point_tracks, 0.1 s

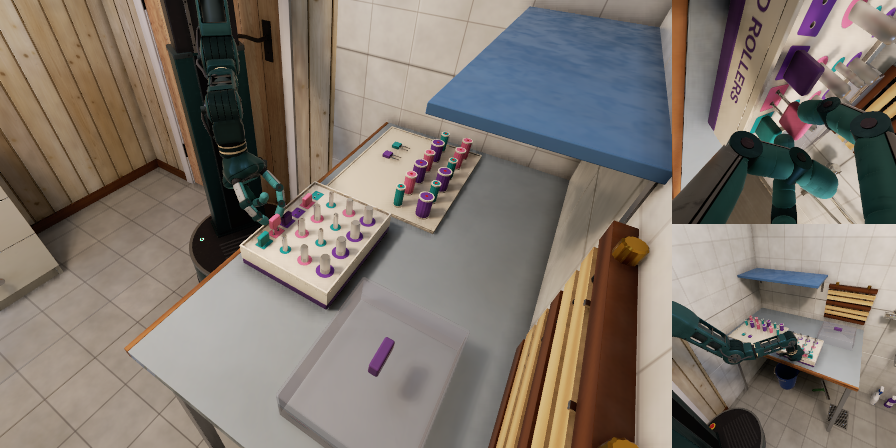R -149 -17 804, 49 87 4, 52 -26 -82, 31, tips 0 30 106, 19 11 153, -18 10 152. Base. Camera 1468, 4 -73 -68
0: (240.2, 167.8, 0.800)
1: (263.4, 218.3, 0.825)
2: (271.9, 212.0, 0.783)
3: (0.000, 0.030, 0.106)
4: (0.019, 0.011, 0.153)
5: (-0.018, 0.010, 0.152)
base: (0.000, 0.000, 0.000)

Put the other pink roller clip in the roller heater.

0: (240.7, 169.9, 0.802)
1: (264.9, 219.4, 0.822)
2: (270.9, 215.0, 0.792)
4: (0.008, 0.005, 0.148)
5: (-0.006, 0.003, 0.146)
